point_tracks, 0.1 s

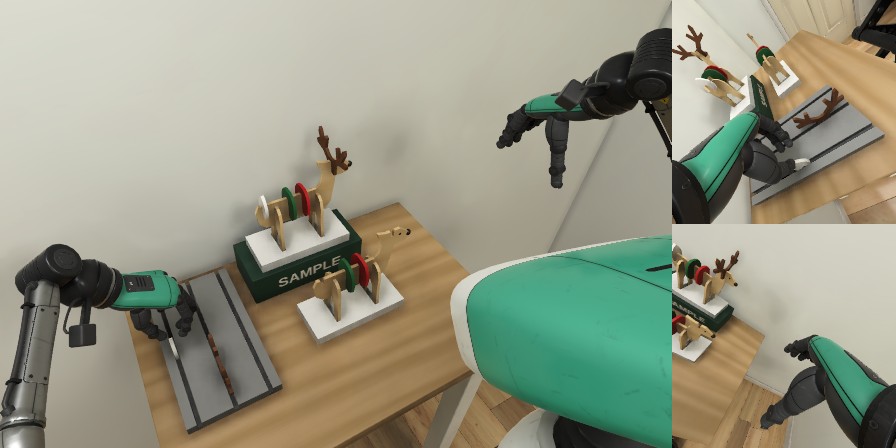R 307 -102 718, -2 73 68, -43 -62 65, 96, tips 15 -12 123, 21 106 124, 4 106 125, -13 107 122, -28 104 102. L -273 176 750, 0 72 70, -88 34 -34, 16, tips 15 -31 124, 24 -62 126, 6 -62 125, -10 -40 66, -21 -40 59. Base. Camera 730, 2 -73 -68
0: (555.0, 88.1, 0.636)
1: (555.8, 179.2, 0.680)
2: (503.9, 140.3, 0.756)
3: (0.015, -0.012, 0.123)
4: (0.021, 0.106, 0.124)
5: (0.004, 0.106, 0.125)
6: (-0.013, 0.107, 0.122)
7: (-0.028, 0.104, 0.102)
10: (149.2, 284.0, 0.666)
11: (159.2, 333.9, 0.743)
12: (181.1, 324.8, 0.756)
13: (0.015, -0.031, 0.124)
14: (0.024, -0.062, 0.126)
15: (0.006, -0.062, 0.125)
16: (-0.010, -0.040, 0.066)
17: (-0.021, -0.040, 0.059)
base: (0.000, 0.000, 0.000)

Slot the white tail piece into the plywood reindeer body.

0: (555.0, 88.2, 0.636)
1: (555.8, 179.2, 0.680)
2: (503.9, 140.3, 0.756)
10: (146.4, 287.3, 0.670)
11: (156.0, 336.9, 0.746)
12: (177.9, 327.8, 0.759)
13: (0.015, -0.032, 0.124)
16: (-0.010, -0.040, 0.065)
17: (-0.022, -0.040, 0.059)
